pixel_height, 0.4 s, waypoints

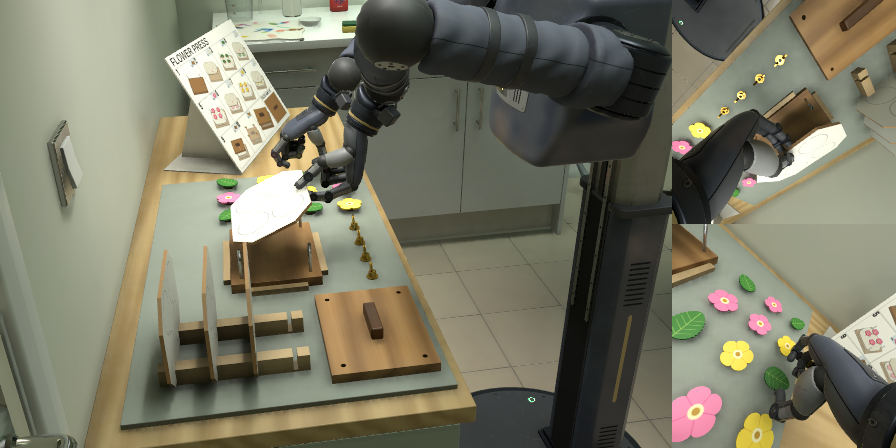R -93 595 1428, 0 100 0, -99 0 -15, 29, tips 16 17 107, 16 77 107, 6 43 74, -10 40 66, -22 39 60. L -67 490 1091, -92 35 -15, -36 -93 -2, 0, tips 16 -38 124, 24 -54 125, 6 -53 125, -10 -43 56, -22 -42 51. Base. Camera 635, -1 46 89, 100 3 0

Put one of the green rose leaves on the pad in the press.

R301167041500500500501t500500500i500500501m500500499l501500500 L302208102499500501499t501488496i499505498m500506497r500500500l501500500
